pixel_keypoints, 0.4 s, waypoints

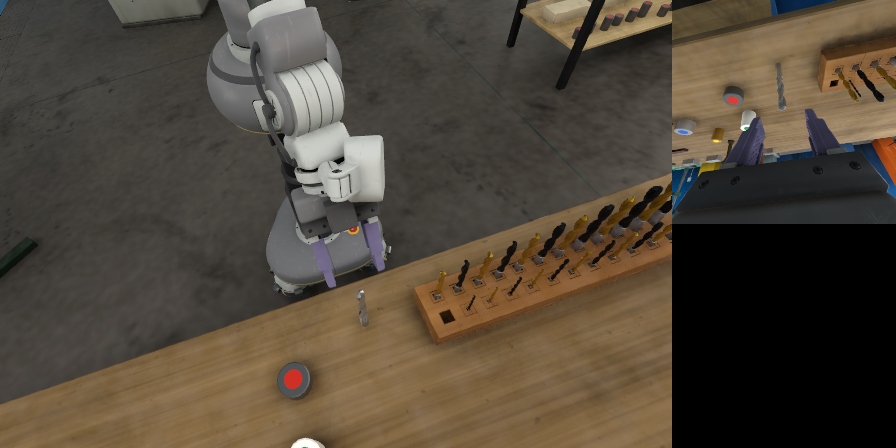R 23 58 483, 25 86 43, 95 -31 7, 58. Camera 603, -12 -56 -82

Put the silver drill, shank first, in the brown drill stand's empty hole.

R495455512493587508543560508
